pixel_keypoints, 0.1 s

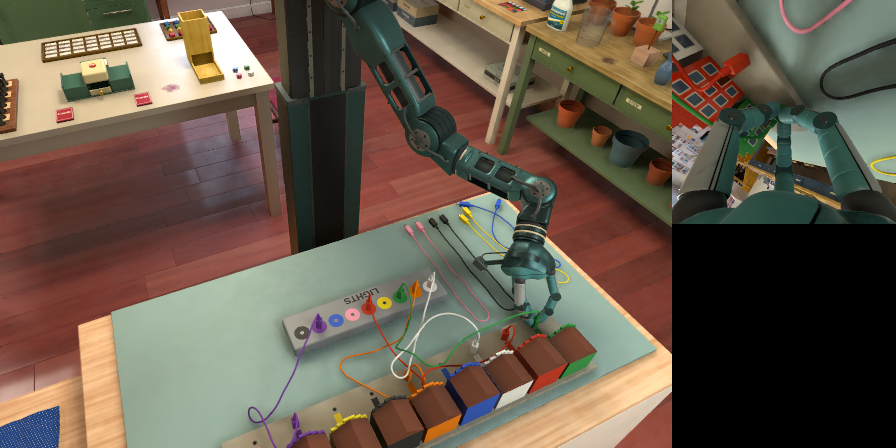R 398 185 980, 17 96 24, 69 -29 67, 4, tips 0 -14 153, 1 1 148, -13 8 153. Base. Camera 1708, 0 -72 -70

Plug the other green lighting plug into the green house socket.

R689551499691638497697628501t500498499i502501500m499501499 B500500500
